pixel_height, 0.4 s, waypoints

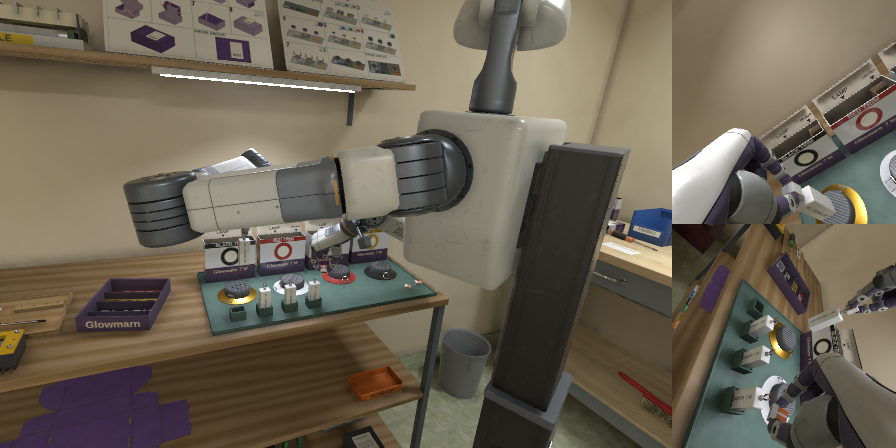R -2 437 963, -2 94 34, -100 0 -3, 4, tips 15 33 124, 16 60 126, 7 45 63, -10 43 56, -22 42 51. L -218 338 966, -7 99 13, 47 14 -87, 0, tips 15 -36 124, 16 -57 125, 7 -45 63, -10 -42 56, -22 -42 51. Camera 564, 2 31 95, 100 -7 0

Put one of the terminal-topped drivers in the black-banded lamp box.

R302268137547469508496t501515495i502486495m500499500r500499500l501499500 L248207255500499500500t502486495i502514495m500501501r501501501l501501501
